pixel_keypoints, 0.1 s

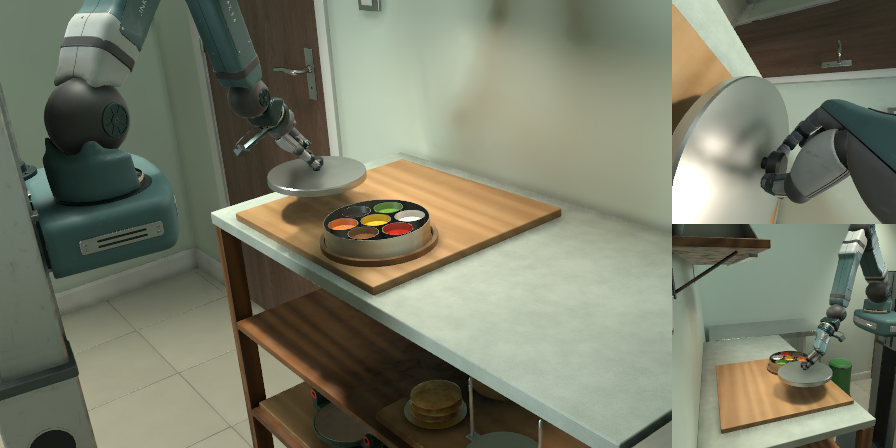R -47 -131 1597, 68 63 37, -17 -36 92, 15, tips 16 25 124, 15 67 126, 6 44 64. Camera 606, -10 -92 -38

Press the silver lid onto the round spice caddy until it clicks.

R445343475488407476487403468t500514497i502486496m500501499
